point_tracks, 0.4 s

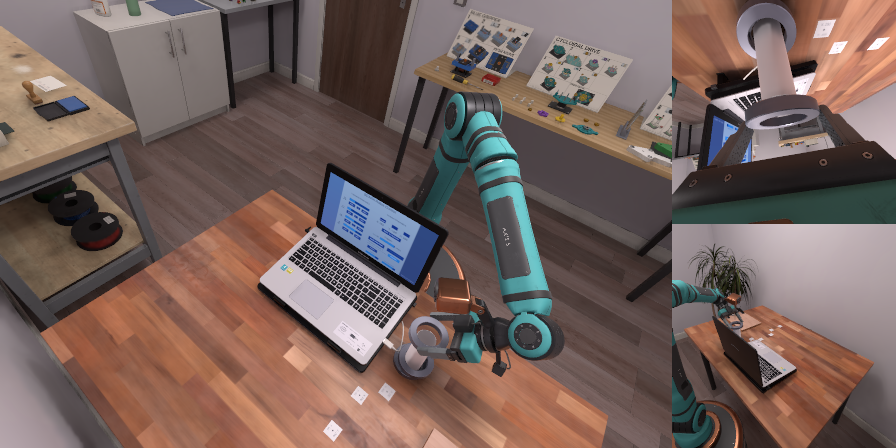R 219 254 837, -73 17 67, -46 60 -66, 91. Base. Camera 916, 11 -69 -71
0: (480.4, 334.0, 0.757)
1: (435.7, 314.0, 0.873)
2: (421.8, 352.0, 0.801)
base: (0.000, 0.000, 0.000)

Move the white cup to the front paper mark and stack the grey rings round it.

0: (470.1, 347.2, 0.801)
1: (428.4, 327.9, 0.915)
2: (415.7, 362.3, 0.847)
